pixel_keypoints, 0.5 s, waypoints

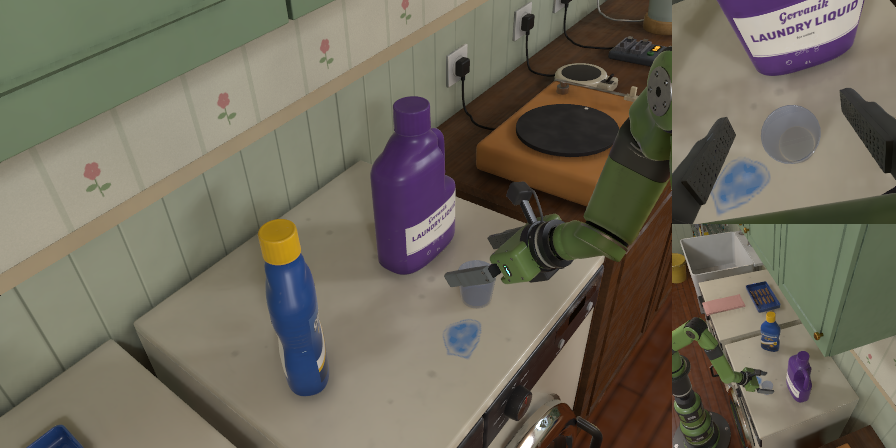R 216 55 953, -47 18 86, 71 -50 50, 100. Camera 735, -11 -78 -61

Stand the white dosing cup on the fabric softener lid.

R687564536612605538651552528
